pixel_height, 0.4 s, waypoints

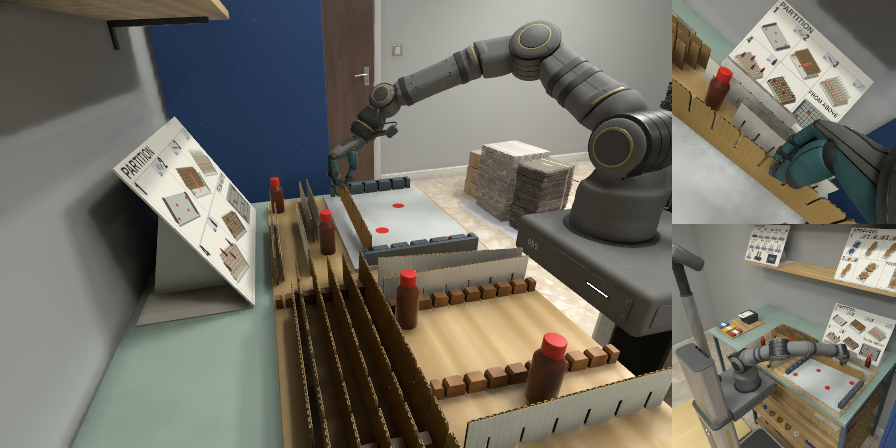R 1 305 843, -4 99 -14, -98 -7 -21, 0, tips 14 33 104, 19 44 104, 5 44 104. Base. Camera 402, -2 44 90, 100 5 0

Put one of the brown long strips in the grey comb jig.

R342183096500500500501t501512496i498490496m500494497 B500500500
